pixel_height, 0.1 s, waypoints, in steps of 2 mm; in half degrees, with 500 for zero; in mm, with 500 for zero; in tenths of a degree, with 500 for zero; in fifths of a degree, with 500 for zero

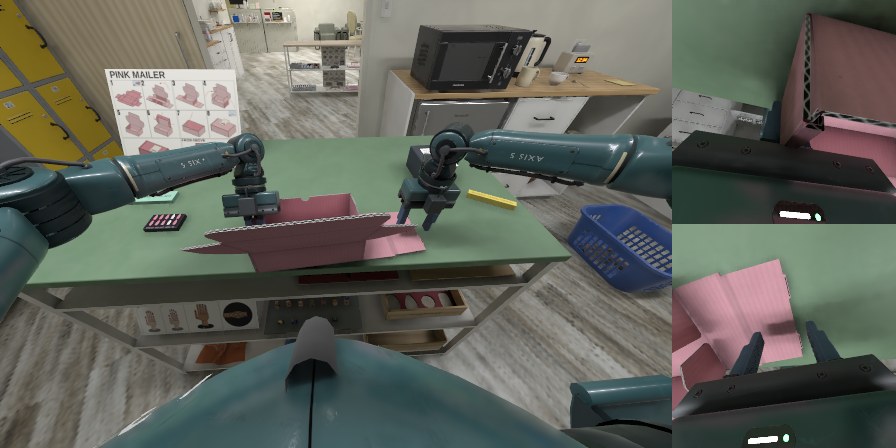R 189 391 383, -9 100 -1, 99 9 10, 60. L -177 399 325, 7 83 -55, 99 -1 11, 10. Base. Head -4 45. Camera 1286, 0 71 70, 100 0 0

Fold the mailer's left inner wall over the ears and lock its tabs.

R411225445500500500500 L258248440495501500491 B500500500 E499500
